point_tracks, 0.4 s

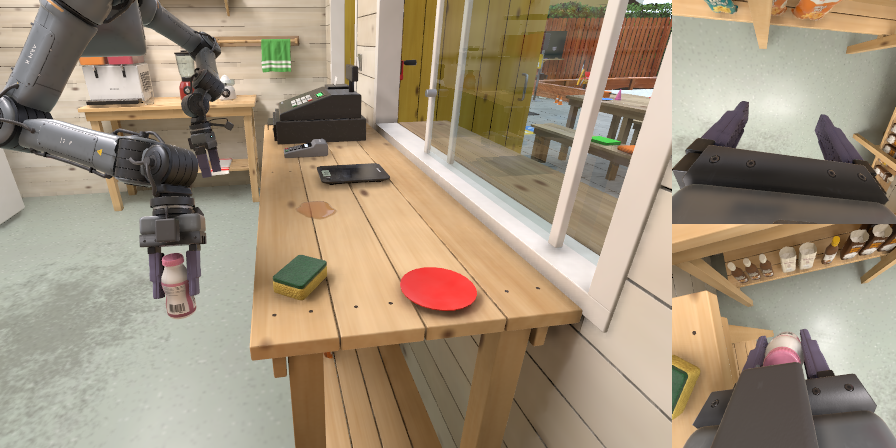R -265 109 651, 8 99 -7, -99 7 -12, 45. L -408 -174 1284, 15 94 29, -1 30 -95, 94. Base. Camera 1312, -1 -90 -43
0: (172.4, 216.8, 0.660)
1: (196.1, 286.7, 0.655)
2: (155.2, 290.2, 0.647)
10: (201.5, 132.8, 1.249)
11: (205.1, 172.9, 1.230)
12: (215.9, 167.0, 1.339)
base: (0.000, 0.000, 0.000)

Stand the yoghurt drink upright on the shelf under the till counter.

0: (162.8, 231.9, 0.659)
1: (182.9, 302.9, 0.652)
2: (145.5, 305.2, 0.648)
10: (201.4, 132.8, 1.249)
11: (205.0, 172.9, 1.229)
12: (215.8, 167.0, 1.338)
